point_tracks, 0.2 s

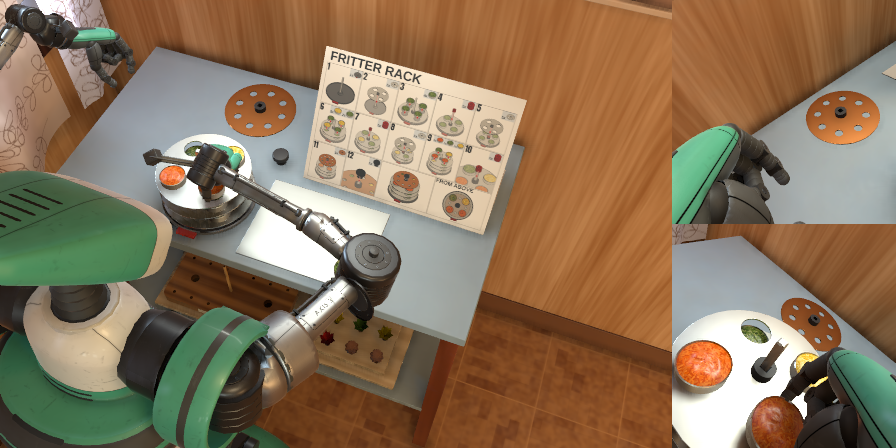R -254 -81 1378, -15 54 83, 10 -82 56, 31, tips 15 15 124, 15 78 125, 7 45 63, -10 43 56, -22 42 51. L -459 -319 1446, 29 69 66, -58 67 -45, 21, tips 14 -21 124, 15 -72 125, 6 -43 74, -10 -40 66, -22 -39 60. Base. Camera 1213, -1 -56 -83
0: (210.4, 145.5, 1.279)
1: (207.6, 193.1, 1.364)
2: (212.8, 173.2, 1.392)
3: (0.015, 0.015, 0.124)
4: (0.015, 0.078, 0.125)
5: (0.007, 0.045, 0.063)
6: (-0.010, 0.043, 0.056)
7: (-0.022, 0.042, 0.051)
10: (90.8, 23.9, 1.367)
11: (113.1, 79.3, 1.437)
12: (127.2, 68.2, 1.456)
13: (0.014, -0.021, 0.124)
14: (0.015, -0.072, 0.125)
15: (0.006, -0.043, 0.074)
16: (-0.010, -0.040, 0.066)
17: (-0.022, -0.039, 0.060)
base: (0.000, 0.000, 0.000)

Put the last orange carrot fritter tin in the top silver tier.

0: (210.6, 146.9, 1.283)
1: (208.7, 191.2, 1.373)
2: (212.3, 177.3, 1.393)
3: (0.016, 0.031, 0.122)
4: (0.016, 0.063, 0.123)
6: (-0.010, 0.043, 0.055)
7: (-0.021, 0.041, 0.052)
10: (90.6, 23.9, 1.367)
11: (112.9, 79.4, 1.437)
12: (127.1, 68.1, 1.456)
15: (0.006, -0.044, 0.073)
16: (-0.010, -0.039, 0.065)
17: (-0.021, -0.039, 0.059)
